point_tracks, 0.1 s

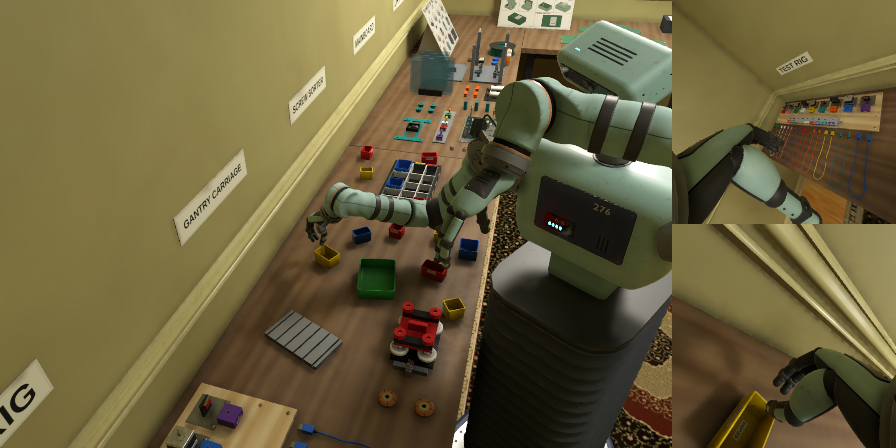R -51 46 1493, 4 80 59, -67 -42 61, 17, tips 12 25 104, 20 54 105, 5 54 105. L 183 27 746, 5 81 59, 75 -42 51, 81, tips 13 10 103, 18 -89 104, 3 -90 105. Base. Camera 985, -4 -80 -59
0: (314.3, 204.4, 1.422)
1: (321.3, 241.7, 1.482)
2: (313.0, 236.2, 1.504)
3: (0.012, 0.025, 0.104)
4: (0.020, 0.054, 0.105)
5: (0.005, 0.054, 0.105)
10: (471.7, 168.8, 0.675)
11: (484.5, 226.7, 0.771)
12: (440.1, 257.4, 0.720)
13: (0.013, 0.010, 0.103)
14: (0.018, -0.089, 0.104)
15: (0.003, -0.090, 0.105)
base: (0.000, 0.000, 0.000)

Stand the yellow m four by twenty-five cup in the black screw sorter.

0: (314.6, 204.9, 1.423)
1: (321.5, 242.3, 1.482)
2: (313.1, 236.7, 1.505)
5: (0.005, 0.055, 0.105)
10: (472.0, 168.6, 0.675)
11: (484.7, 226.4, 0.771)
12: (440.3, 257.1, 0.721)
